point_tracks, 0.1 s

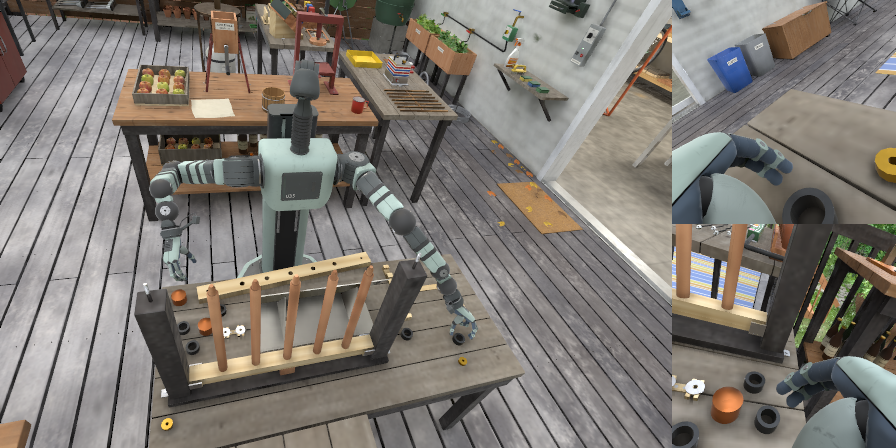R -489 150 1197, 35 73 58, -16 66 -73, 65, tips 13 0 104, 20 78 105, 5 78 105, -8 34 55. L 465 408 1341, -17 95 26, -99 -16 -4, 60, tips 13 -3 105, 20 -75 105, 5 -75 105, -8 -34 55. Base. Camera 1814, 15 -72 -68
0: (164.6, 242.7, 1.127)
1: (193.0, 258.8, 1.228)
2: (181.1, 278.1, 1.165)
3: (0.013, 0.000, 0.104)
4: (0.020, 0.078, 0.105)
5: (0.005, 0.078, 0.105)
6: (-0.008, 0.034, 0.055)
10: (468.9, 304.1, 1.311)
11: (450.0, 331.4, 1.340)
12: (470.8, 334.6, 1.343)
13: (0.013, -0.003, 0.105)
14: (0.020, -0.075, 0.105)
15: (0.005, -0.075, 0.105)
16: (-0.008, -0.034, 0.055)
base: (0.000, 0.000, 0.000)

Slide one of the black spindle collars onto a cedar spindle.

0: (164.6, 242.7, 1.127)
1: (193.1, 258.7, 1.228)
2: (181.1, 278.2, 1.165)
3: (0.013, 0.001, 0.104)
4: (0.020, 0.079, 0.105)
10: (467.4, 306.6, 1.318)
11: (450.9, 334.0, 1.348)
12: (467.0, 336.5, 1.350)
13: (0.013, -0.013, 0.105)
14: (0.020, -0.065, 0.105)
15: (0.005, -0.065, 0.105)
